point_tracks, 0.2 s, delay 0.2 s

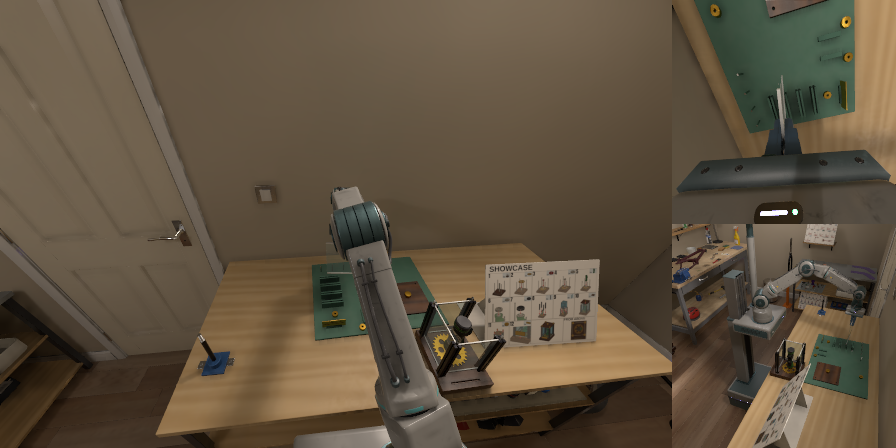R 20 97 884, -1 83 56, -3 56 -83, 2. Base. Camera 810, 0 -83 -55
0: (340.7, 222.4, 0.817)
1: (340.1, 245.8, 0.893)
2: (340.1, 249.5, 0.874)
base: (0.000, 0.000, 0.000)

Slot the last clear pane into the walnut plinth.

0: (366.4, 216.3, 0.724)
1: (364.5, 243.6, 0.798)
2: (363.1, 247.0, 0.782)
